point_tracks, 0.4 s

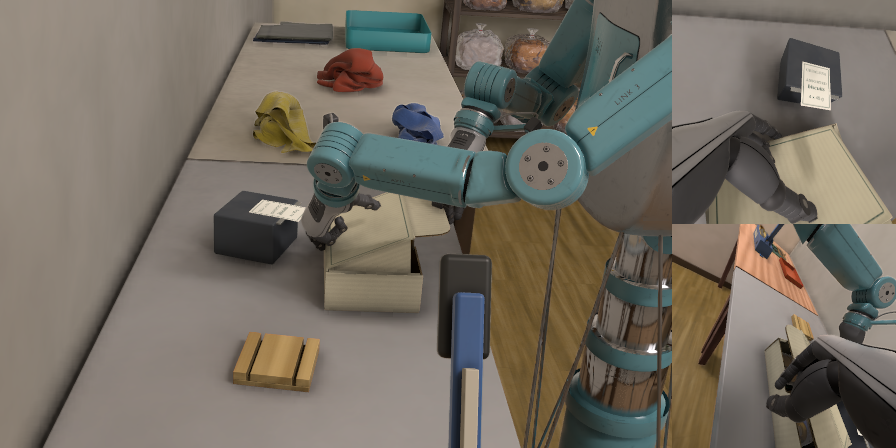R 189 -15 1351, -6 91 40, -60 29 -75, 4, tips 15 32 124, 16 58 125, 6 44 74. L 22 1 1327, 53 21 82, 73 -61 -31, 64, tips 15 3 124, 18 -108 123, 6 -44 74. Base. Camera 641, 5 -91 -41
0: (460.9, 143.7, 1.303)
1: (455.3, 212.0, 1.360)
2: (447.9, 216.2, 1.342)
3: (0.015, 0.032, 0.124)
4: (0.016, 0.058, 0.125)
5: (0.006, 0.044, 0.074)
10: (306.9, 206.1, 1.229)
11: (368.1, 207.0, 1.315)
12: (329.5, 239.4, 1.340)
13: (0.015, 0.003, 0.124)
14: (0.018, -0.108, 0.123)
15: (0.006, -0.044, 0.074)
base: (0.000, 0.000, 0.000)

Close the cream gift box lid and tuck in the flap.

0: (445.2, 150.2, 1.307)
1: (437.4, 217.1, 1.368)
2: (428.6, 222.5, 1.343)
3: (0.015, 0.031, 0.124)
4: (0.012, 0.072, 0.126)
5: (0.007, 0.044, 0.074)
10: (309.9, 209.5, 1.233)
11: (367.4, 212.8, 1.320)
12: (338.5, 238.4, 1.341)
14: (0.013, -0.082, 0.127)
